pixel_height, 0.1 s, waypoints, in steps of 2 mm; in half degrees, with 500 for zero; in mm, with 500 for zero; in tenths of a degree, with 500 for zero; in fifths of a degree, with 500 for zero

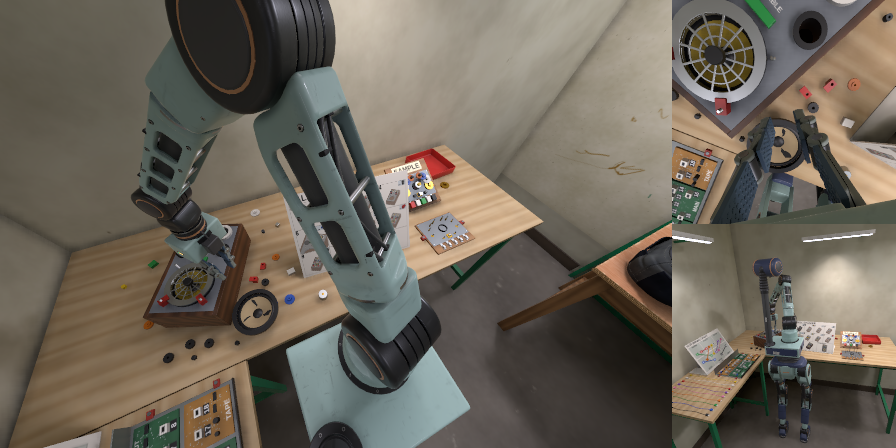R -310 565 286, -1 100 0, 42 0 91, 29. Base. Head -24 52. Camera 1548, 0 79 61, 100 0 0

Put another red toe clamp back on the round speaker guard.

R242261474500481499500 E504498
